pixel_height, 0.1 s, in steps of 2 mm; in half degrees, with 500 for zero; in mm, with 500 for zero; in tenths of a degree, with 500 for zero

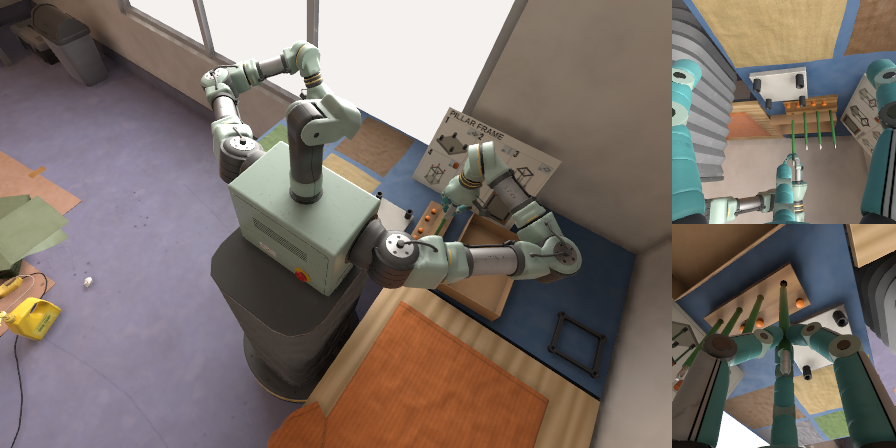R 410 851 590, 0 100 0, -100 0 4, 5, tips 0 -10 146, 9 5 146, -10 6 146. L 40 834 914, 38 84 -39, 33 27 91, 142, tips 0 82 147, 71 -41 147, -71 -41 147. Base. Camera 1875, 6 85 53, 100 -7 0

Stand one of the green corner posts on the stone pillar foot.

R445206517500500500520t500524484i470483474m530482474 L329127520500500500500 B500500500
